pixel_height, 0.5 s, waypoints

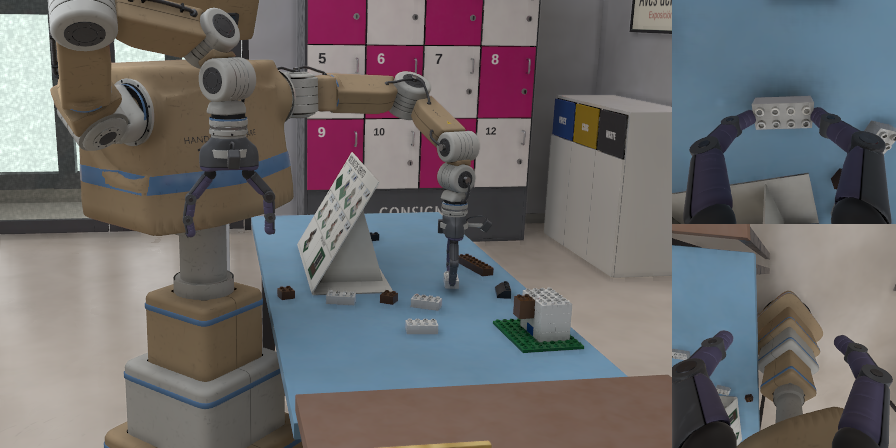R -165 333 1288, 0 100 0, -98 0 -18, 110, tips 0 -63 146, 0 63 146. L 280 593 1868, 0 100 0, -6 0 -100, 56, tips 0 36 146, 0 -37 146. Base. Camera 629, 0 24 97, 100 -1 0

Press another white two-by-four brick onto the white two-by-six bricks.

R229227296500500500499t500500500i500500500 L456261068500462500485t500464487i500551478 B500500500
